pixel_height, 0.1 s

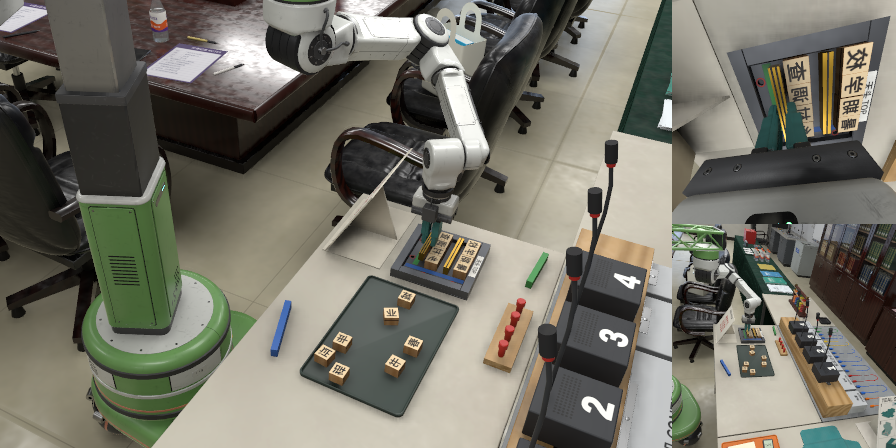R 247 986 1248, -1 100 0, 90 1 -43, 12. Base. Camera 1042, 2 61 80, 100 -3 0

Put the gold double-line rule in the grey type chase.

R430240050500500500495 B500500500
